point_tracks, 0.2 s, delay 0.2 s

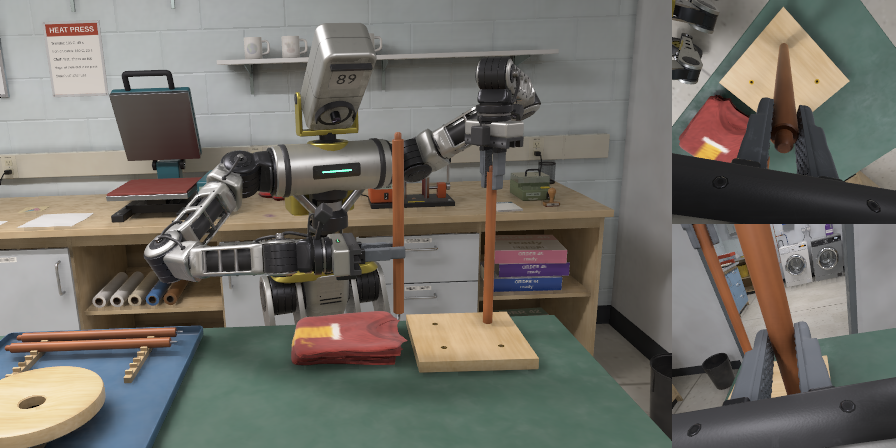R 110 47 1091, 99 -6 10, 11 24 -96, 19. L 308 -82 1196, 3 97 25, 52 20 -83, 19. Base. Camera 553, -3 -97 -25
0: (329.7, 253.6, 1.079)
1: (393.6, 246.3, 1.110)
2: (398.1, 252.4, 1.073)
10: (492.8, 120.1, 1.166)
11: (498.3, 182.7, 1.180)
12: (483.8, 180.0, 1.212)
base: (0.000, 0.000, 0.000)

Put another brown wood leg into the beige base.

0: (329.8, 253.6, 1.079)
1: (394.8, 247.8, 1.101)
2: (397.1, 250.9, 1.082)
10: (492.8, 121.6, 1.167)
11: (489.9, 183.7, 1.188)
12: (491.9, 181.9, 1.206)
